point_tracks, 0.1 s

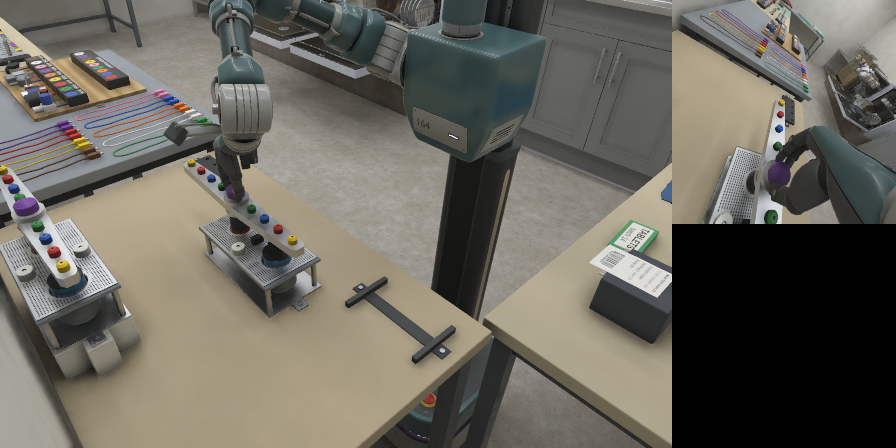R -185 -66 907, 1 79 61, -41 -55 73, 27, tips 16 26 124, 24 67 126, 6 68 126, -10 43 56, -22 42 51. Base. Camera 1458, -1 -80 -60
0: (223.8, 127.2, 0.834)
1: (237.2, 193.6, 0.890)
2: (230.5, 180.7, 0.924)
3: (0.016, 0.026, 0.124)
4: (0.024, 0.067, 0.126)
5: (0.006, 0.068, 0.126)
6: (-0.010, 0.043, 0.056)
7: (-0.022, 0.042, 0.051)
base: (0.000, 0.000, 0.000)

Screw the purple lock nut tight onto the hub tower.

0: (223.5, 121.7, 0.828)
1: (241.1, 187.5, 0.888)
2: (225.7, 177.3, 0.915)
3: (0.016, 0.025, 0.124)
4: (0.024, 0.068, 0.126)
5: (0.006, 0.069, 0.125)
6: (-0.010, 0.042, 0.056)
7: (-0.021, 0.042, 0.051)
